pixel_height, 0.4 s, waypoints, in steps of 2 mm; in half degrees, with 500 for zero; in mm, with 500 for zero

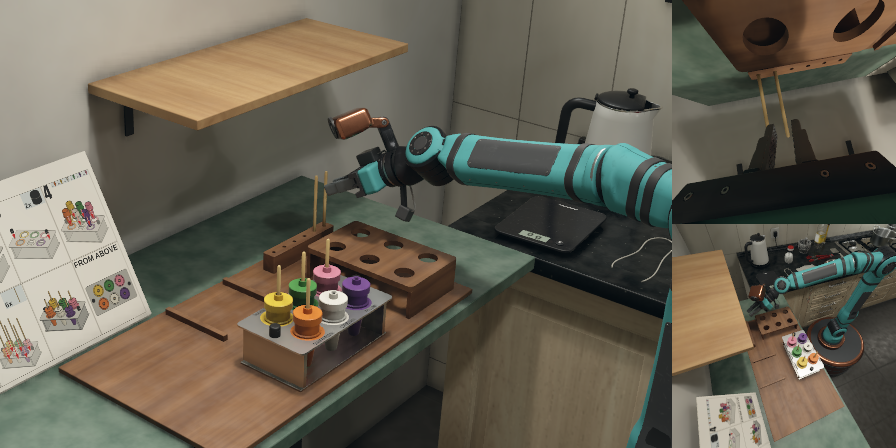R 36 842 1911, -75 48 44, -51 0 -86, 21. Camera 1885, 2 43 90, 100 -4 0

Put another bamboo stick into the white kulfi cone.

R317190511500501499500
